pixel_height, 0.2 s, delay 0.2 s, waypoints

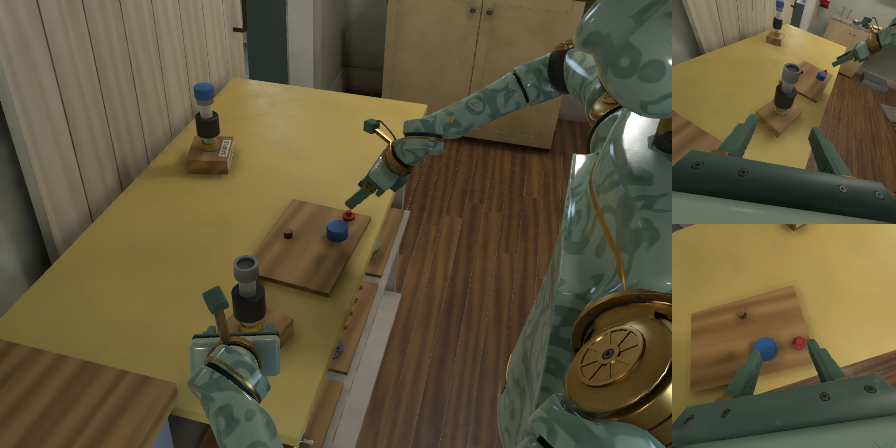R 60 791 1161, -55 79 26, 39 -3 92, 64. L -124 701 671, -7 50 86, 100 0 8, 72. Base. Camera 894, 1 60 80, 100 -2 0

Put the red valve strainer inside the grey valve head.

R363192091500505504500 L240332192499501499500 B500500500
